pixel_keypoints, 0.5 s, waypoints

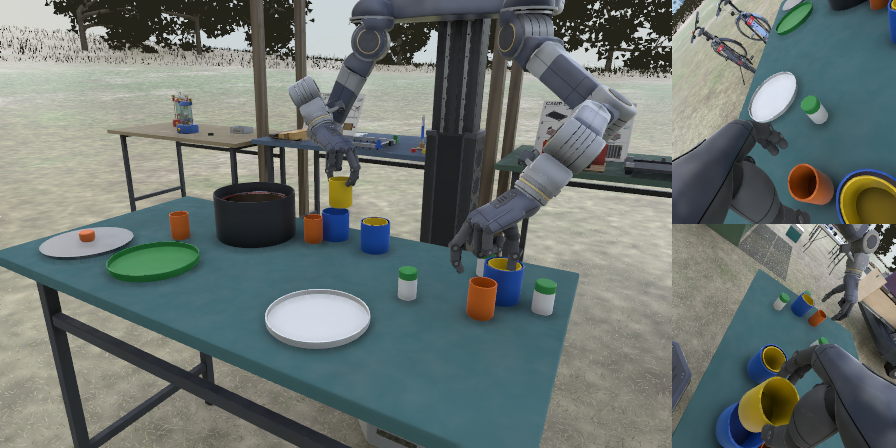R 12 -114 1161, 0 95 31, 71 22 -67, 53, tips 15 11 125, 24 79 125, 6 80 125, -10 42 56, -22 41 51. L 261 69 803, 0 95 32, 100 -1 2, 77, tips 15 -1 125, 24 -93 125, 6 -92 125, -10 -40 65, -22 -39 60. Base. Camera 426, 0 -95 -32

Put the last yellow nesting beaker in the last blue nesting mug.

R498362507491430503506436512t501518498i499491499m500491498r500501499l500500500 L654459500t500500500i500500500r500500499l500500499 B500500500
